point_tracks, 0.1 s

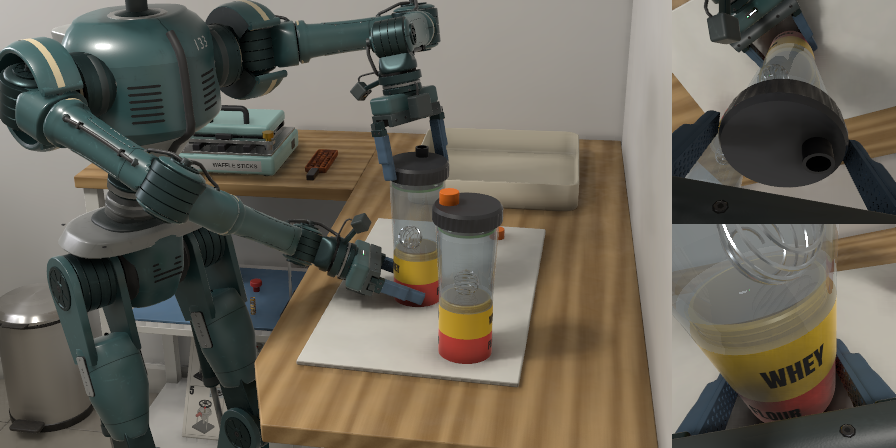R 138 106 1771, 94 34 8, -5 37 -93, 77. L 132 -98 1691, 19 96 18, 76 -27 60, 110. Base. Camera 799, -3 -93 -38
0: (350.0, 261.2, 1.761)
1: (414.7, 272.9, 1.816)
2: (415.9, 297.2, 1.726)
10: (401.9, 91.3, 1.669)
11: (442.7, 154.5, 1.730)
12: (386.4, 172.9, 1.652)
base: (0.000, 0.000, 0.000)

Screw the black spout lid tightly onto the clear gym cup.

0: (350.0, 261.2, 1.761)
1: (414.8, 273.3, 1.814)
2: (415.9, 296.6, 1.728)
10: (401.7, 91.4, 1.667)
11: (441.7, 154.1, 1.731)
12: (387.4, 173.3, 1.650)
